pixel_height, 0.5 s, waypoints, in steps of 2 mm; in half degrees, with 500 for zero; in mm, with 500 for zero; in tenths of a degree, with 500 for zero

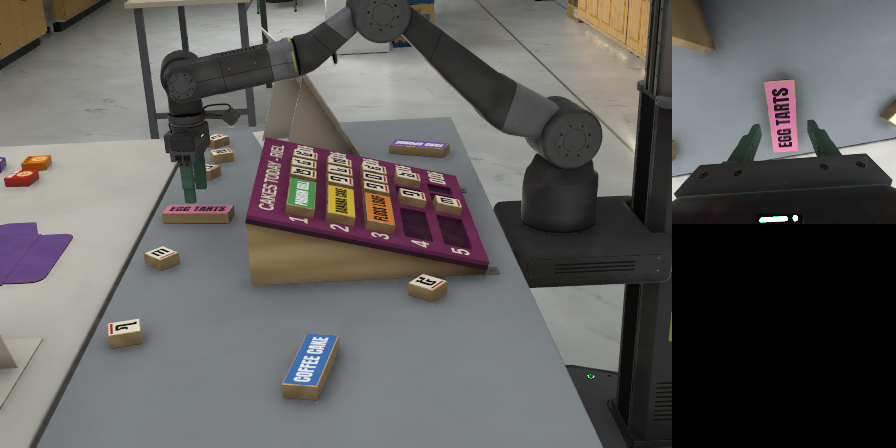R -296 562 1592, 0 100 0, -12 0 -99, 66. Base. Camera 1424, -2 38 93, 100 5 0

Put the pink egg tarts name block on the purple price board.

R197207411500501501500
